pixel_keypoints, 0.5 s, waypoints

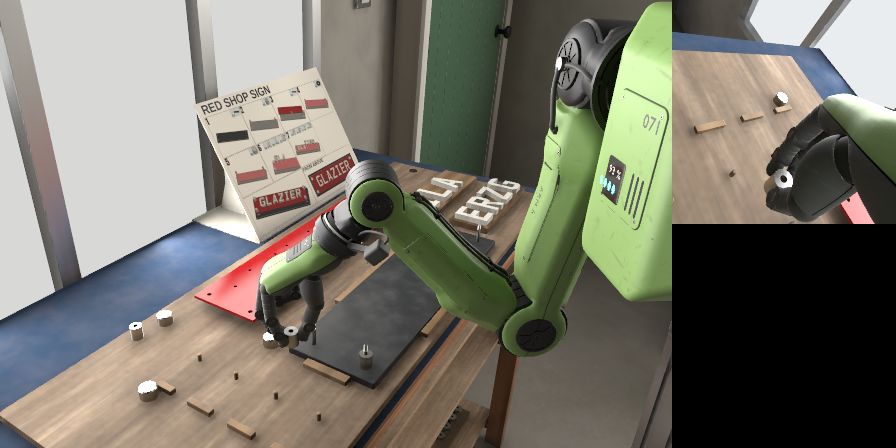R -59 144 782, -1 89 45, -100 1 -3, 10, tips 15 33 125, 25 57 126, 6 58 125, -10 43 55. Base. Camera 579, 1 -89 -45

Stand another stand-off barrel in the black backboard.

R452544499462661499448660500t504514496i498491497m500495498r500500500 B500500414
